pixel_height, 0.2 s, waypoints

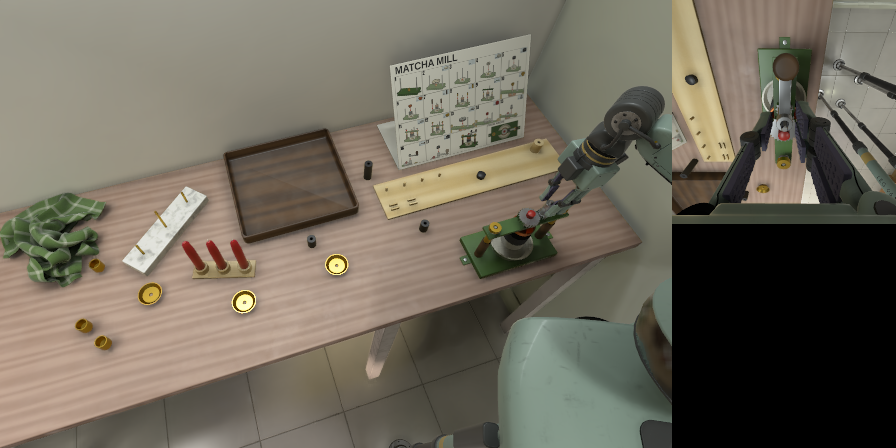R 454 748 492, -11 99 -4, 31 0 -95, 27. Base. Camera 941, -1 86 51, 100 1 0

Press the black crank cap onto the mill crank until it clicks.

R555190218500500499500 B500500500
